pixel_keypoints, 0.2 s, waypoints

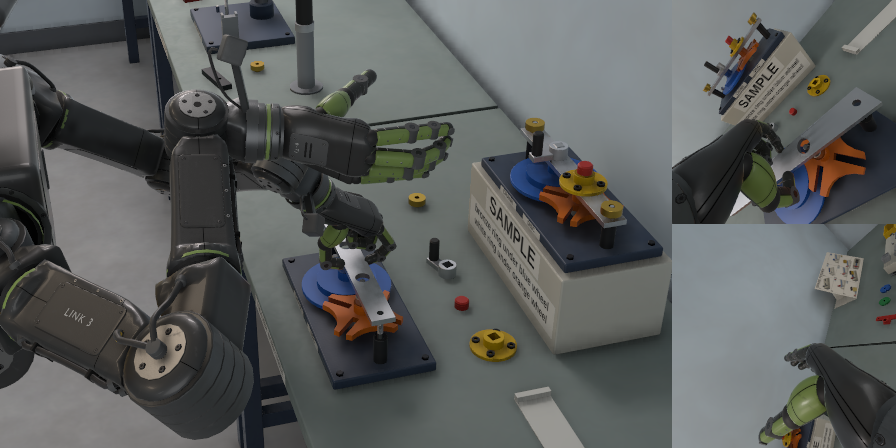R 73 -126 1195, 75 -40 53, 65 57 -50, 96, tips 15 -12 123, 21 106 124, 4 106 125, -13 107 122, -28 104 102. L 27 61 1630, -3 75 66, -97 15 -21, 18, tips 18 -24 107, 18 -68 108, 6 -45 63, -10 -43 56, -22 -42 51. Base. Camera 1027, -1 -84 -54

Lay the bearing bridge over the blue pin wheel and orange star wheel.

R482383500531282500604366500 L521472502510567503525563501t501485494i502515493m500500500r500500500l500500500 B500500500
